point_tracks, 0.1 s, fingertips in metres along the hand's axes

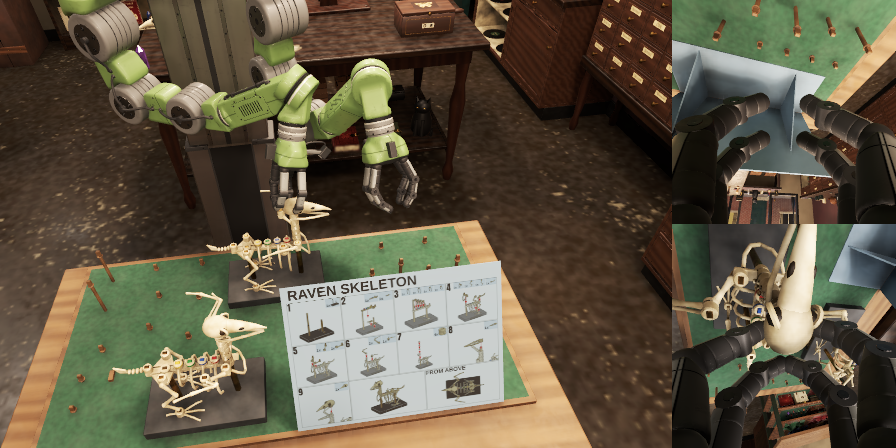R -114 -44 1093, -14 92 37, 38 39 -84, 31, tips 17 -20 144, 18 27 145, -18 5 145, -18 -4 146. L 124 -46 1055, 22 94 28, 93 -29 25, 24, tips 18 20 146, 18 -20 147, -18 -20 146, -18 20 147. Base. Camera 979, -4 -73 -69
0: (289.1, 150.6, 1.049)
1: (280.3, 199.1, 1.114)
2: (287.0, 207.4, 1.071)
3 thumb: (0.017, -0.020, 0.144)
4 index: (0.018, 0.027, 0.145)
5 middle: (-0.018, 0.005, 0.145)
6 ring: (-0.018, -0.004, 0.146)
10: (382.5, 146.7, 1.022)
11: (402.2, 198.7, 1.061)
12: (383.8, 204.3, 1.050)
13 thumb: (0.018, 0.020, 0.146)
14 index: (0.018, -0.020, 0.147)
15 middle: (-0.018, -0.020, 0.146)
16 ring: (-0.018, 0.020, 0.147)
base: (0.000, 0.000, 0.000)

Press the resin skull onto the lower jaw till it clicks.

0: (291.1, 156.6, 1.057)
1: (281.7, 205.0, 1.118)
2: (286.6, 211.3, 1.088)
3 thumb: (0.018, 0.013, 0.126)
4 index: (0.017, -0.025, 0.115)
5 middle: (-0.018, -0.038, 0.106)
6 ring: (-0.018, 0.042, 0.104)
10: (383.5, 147.6, 1.021)
11: (403.1, 199.6, 1.060)
12: (384.6, 205.3, 1.049)
15 middle: (-0.018, -0.020, 0.147)
